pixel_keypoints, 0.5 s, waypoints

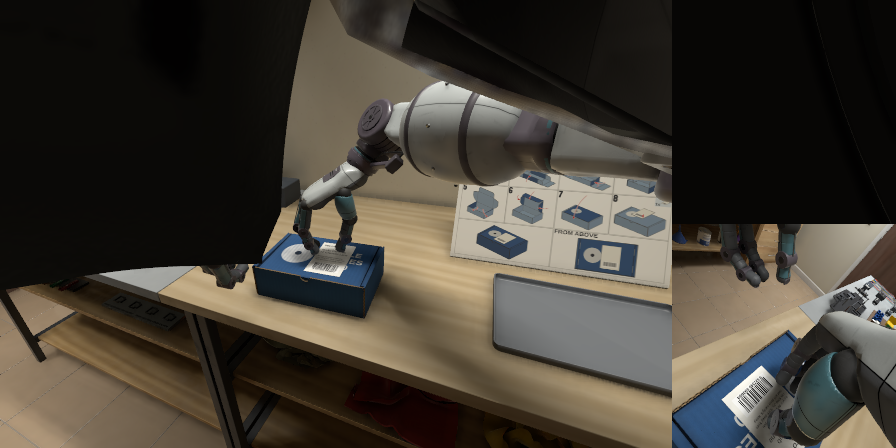R -18 41 655, 2 90 43, -100 2 1, 31, tips 21 32 153, 30 84 154, 6 83 154. L -168 47 544, 5 39 92, 24 -90 36, 24, tips 21 -36 153, 30 -80 154, 6 -81 154. Base. Camera 1279, -4 -90 -43

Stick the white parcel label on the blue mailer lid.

R485465488499548488477548489t500500500i500500500m500501500 L371500496406523497397559497t500499500i500500500m500501500 B500500500
